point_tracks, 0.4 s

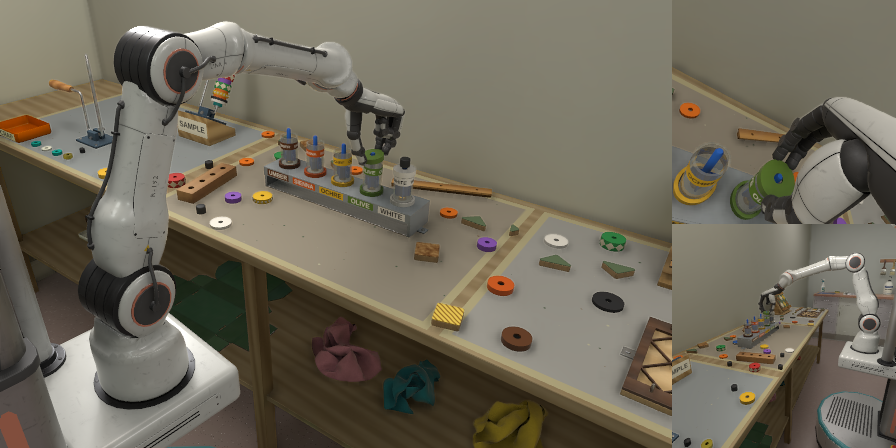R 90 -177 1390, 9 81 58, 74 -45 51, 46, tips 21 31 177, 34 98 178, 9 98 177, -14 61 79, -31 60 72. Base. Camera 1518, 1 -86 -50
0: (369.0, 104.2, 1.320)
1: (362.3, 155.4, 1.373)
2: (381.4, 144.9, 1.407)
3: (0.021, 0.031, 0.177)
4: (0.034, 0.098, 0.178)
5: (0.009, 0.098, 0.177)
6: (-0.014, 0.061, 0.079)
7: (-0.031, 0.060, 0.072)
base: (0.000, 0.000, 0.000)

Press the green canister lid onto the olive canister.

0: (371.4, 105.8, 1.328)
1: (365.8, 155.7, 1.383)
2: (380.6, 148.1, 1.410)
3: (0.022, 0.049, 0.174)
4: (0.033, 0.089, 0.176)
5: (0.009, 0.091, 0.175)
6: (-0.014, 0.060, 0.079)
